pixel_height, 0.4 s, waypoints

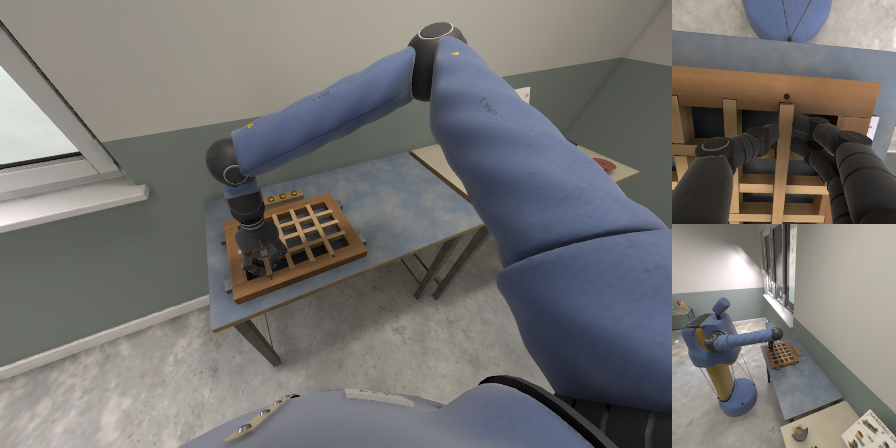R -214 596 378, -3 100 -3, -91 -3 -41, 9, tips 0 -16 176, 15 16 178, -15 16 178. Base. Head -5 47. Camera 644, 0 74 68, 100 0 0

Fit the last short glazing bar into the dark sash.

R267263045500500500491t500528486i500476489m500477489 B500500500
